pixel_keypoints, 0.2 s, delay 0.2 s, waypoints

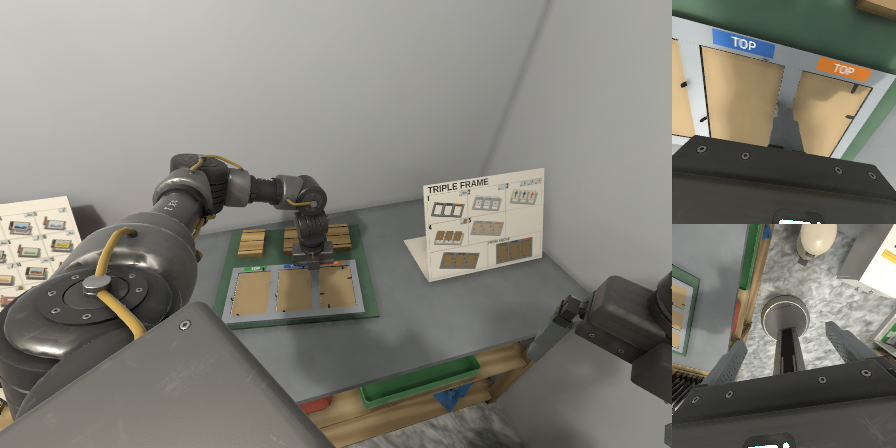R 274 169 297, 0 75 66, 74 44 -50, 110. L -63 154 858, 0 75 66, 100 -6 7, 0. Head 42 41. Camera 731, 0 -75 -66

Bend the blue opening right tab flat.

R855653501695679502846819500 L475531506480573505474574505 E498501
